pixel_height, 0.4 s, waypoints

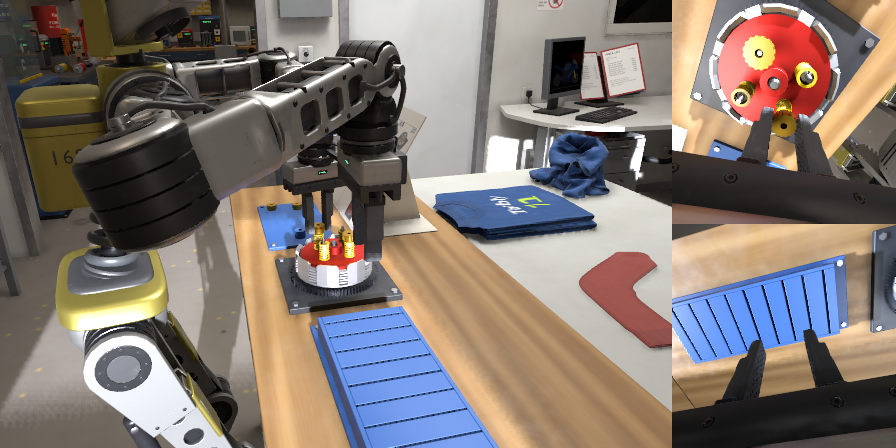R 34 266 596, 0 100 1, -23 -1 97, 40. L -39 360 890, 0 100 0, -88 0 -47, 23. Base. Camera 468, -1 37 93, 100 2 0

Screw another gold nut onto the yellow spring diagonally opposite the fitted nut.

R366242201500500500500 L317225106501604500477 B500500500
